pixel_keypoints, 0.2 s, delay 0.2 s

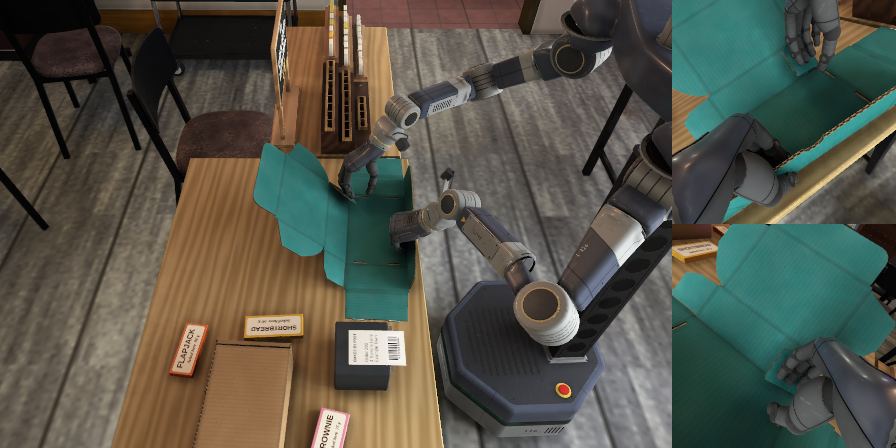R 63 -85 1377, 4 81 58, -98 14 -12, 30, tips 15 24 124, 21 69 125, 4 70 126, -13 70 121, -28 72 109. L 175 33 1311, 11 47 88, 98 10 -17, 0, tips 15 -33 123, 21 -45 124, 3 -45 124, -11 -44 120, -27 -49 109. Base. Camera 1843, 0 -65 -76

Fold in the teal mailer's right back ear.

R524388499535446501514450499t500499500i500500500m500500499r500500500l500501500 L568488507573523506565522506t505462480i497520490m503510495r500500500l500499500
